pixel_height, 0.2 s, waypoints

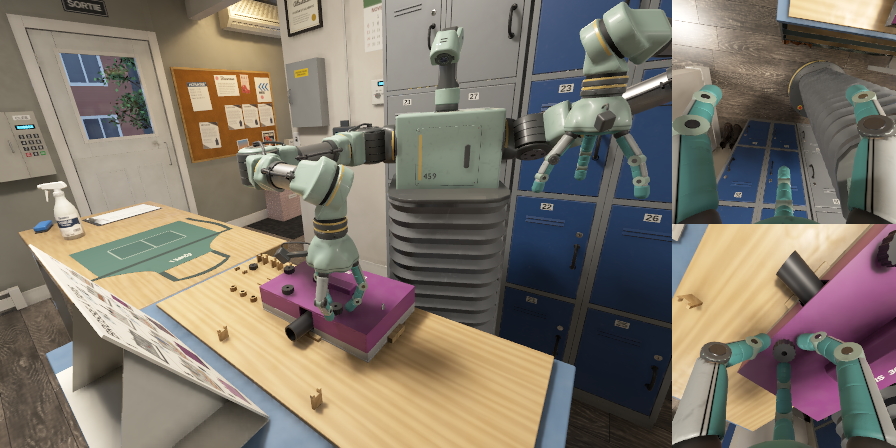R -26 350 510, -2 100 -1, 43 1 90, 35, tips 0 -26 147, 22 13 146, -22 12 146. L 451 158 569, 0 100 0, -100 0 4, 142, tips 0 82 147, 71 -41 147, -71 -41 147. Base. Camera 445, -2 34 94, 100 7 0

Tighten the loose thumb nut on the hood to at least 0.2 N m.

R335305095501430500501t500500500i500500500m500500500 L583182287
